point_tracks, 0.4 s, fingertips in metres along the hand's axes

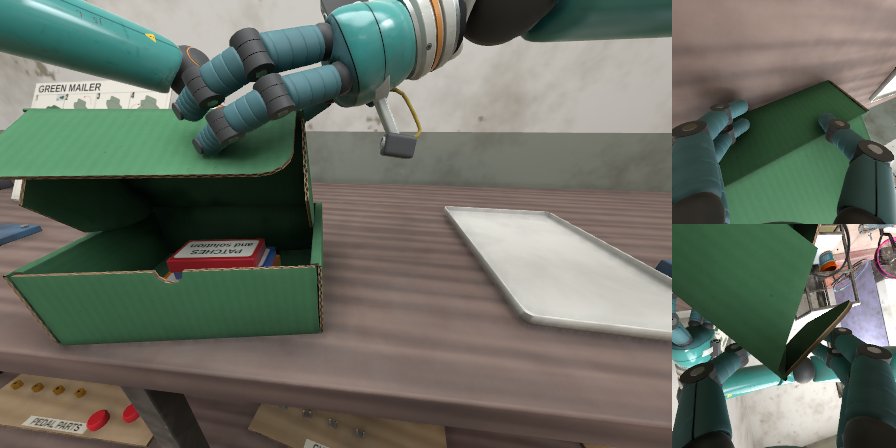R -83 -77 182, -90 43 7, 5 26 -96, 62, tips 0 -40 146, 12 41 147, -12 39 147. L -128 -13 335, 39 92 -3, 89 -39 -25, 79, tips 0 48 146, 12 -47 147, -12 -47 147. Base. Head 0 25. Camera 182, 0 -91 -42
0: (367.3, 56.9, 0.174)
1: (249.3, 134.4, 0.222)
2: (207.9, 118.7, 0.143)
3 thumb: (0.000, -0.040, 0.146)
4 index: (0.012, 0.041, 0.147)
5 middle: (-0.012, 0.039, 0.147)
10: (219.0, 142.0, 0.339)
11: (276.4, 201.0, 0.323)
12: (224.3, 227.3, 0.348)
13 thumb: (0.000, 0.048, 0.146)
14 index: (0.012, -0.047, 0.147)
15 middle: (-0.012, -0.047, 0.147)
base: (0.000, 0.000, 0.000)
head: (0.001, 0.438)

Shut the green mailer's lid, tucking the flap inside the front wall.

0: (366.1, 108.7, 0.186)
1: (255.4, 165.6, 0.238)
2: (224.2, 181.9, 0.163)
4 index: (0.012, 0.038, 0.147)
10: (219.4, 142.3, 0.340)
11: (276.8, 201.1, 0.323)
12: (224.5, 227.5, 0.349)
13 thumb: (0.000, 0.049, 0.146)
